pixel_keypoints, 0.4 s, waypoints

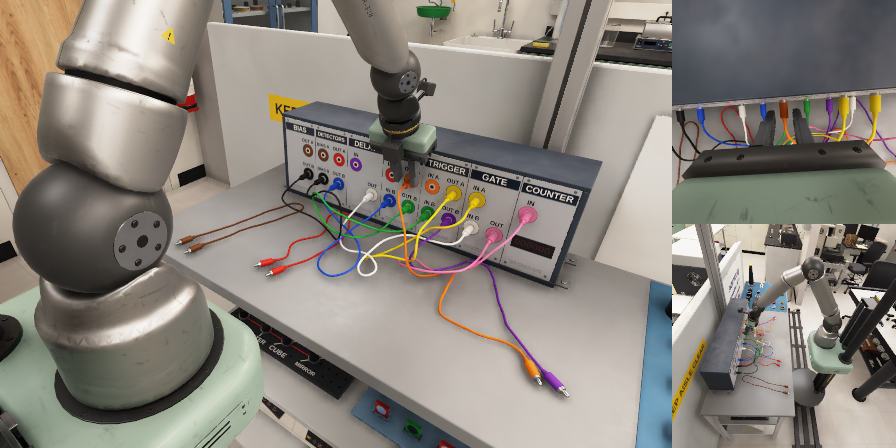R 137 -92 786, 21 63 75, 81 32 -49, 24. Base. Camera 1306, 1 -85 -53

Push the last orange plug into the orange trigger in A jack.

R567354429572430431589443415 B500500500
